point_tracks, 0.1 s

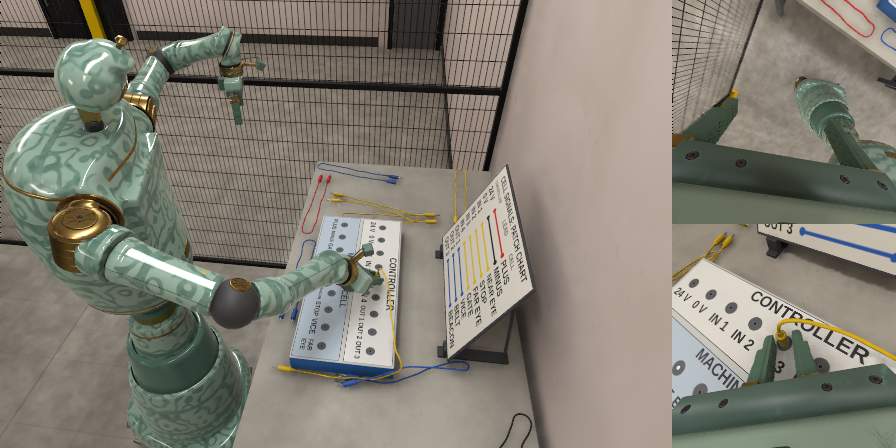R 105 144 1257, 61 19 77, 60 52 -61, 21. L -299 -350 1449, 2 74 67, 12 66 -74, 110. Base. Camera 1024, -2 -74 -67
0: (347.7, 271.9, 1.166)
1: (369.3, 272.3, 1.270)
2: (379.3, 281.3, 1.245)
10: (231.7, 72.7, 1.369)
11: (237.6, 120.4, 1.401)
12: (239.0, 100.2, 1.497)
base: (0.000, 0.000, 0.000)

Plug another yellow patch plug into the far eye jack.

0: (340.6, 268.0, 1.137)
1: (363.2, 268.7, 1.242)
2: (373.3, 277.8, 1.217)
10: (231.7, 72.7, 1.369)
11: (237.6, 120.4, 1.401)
12: (238.9, 100.2, 1.497)
base: (0.000, 0.000, 0.001)
